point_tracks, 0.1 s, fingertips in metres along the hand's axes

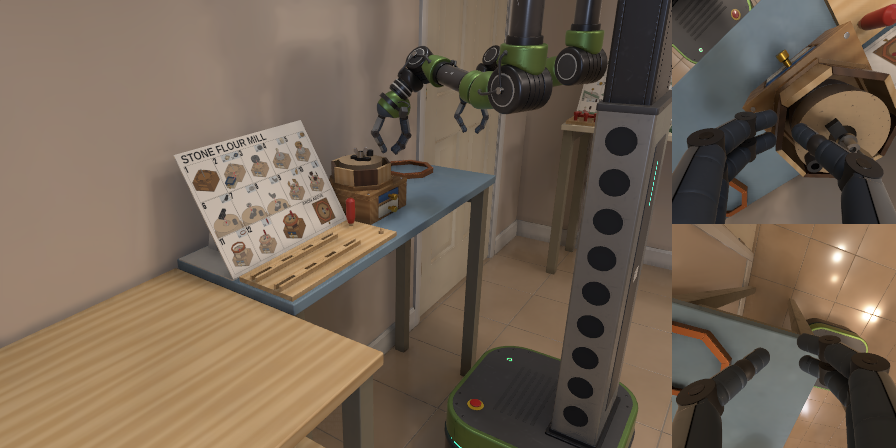R 464 -330 1878, 3 92 38, 96 7 -26, 26, tips 0 -22 146, 12 20 147, -12 21 147. L 149 -212 1514, -5 92 40, -99 2 -17, 13, tips 0 16 146, 12 -15 147, -12 -14 146. Base. Camera 1387, -3 -92 -38
0: (472.3, 91.6, 1.832)
1: (463.4, 126.9, 1.884)
2: (477.0, 127.2, 1.872)
3 thumb: (0.000, -0.022, 0.146)
4 index: (0.012, 0.020, 0.147)
5 middle: (-0.012, 0.021, 0.147)
10: (393.0, 103.0, 1.466)
11: (383.0, 146.5, 1.511)
12: (394.7, 146.6, 1.517)
13 thumb: (0.000, 0.016, 0.146)
14 index: (0.012, -0.015, 0.147)
15 middle: (-0.012, -0.014, 0.146)
base: (0.000, 0.000, 0.000)

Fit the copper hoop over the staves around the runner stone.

0: (472.3, 91.6, 1.832)
1: (463.4, 126.9, 1.884)
2: (477.1, 127.2, 1.872)
3 thumb: (0.000, -0.023, 0.145)
4 index: (0.012, 0.021, 0.147)
5 middle: (-0.012, 0.022, 0.147)
10: (392.8, 100.4, 1.464)
11: (382.9, 144.1, 1.508)
12: (394.5, 144.1, 1.514)
13 thumb: (0.000, 0.015, 0.145)
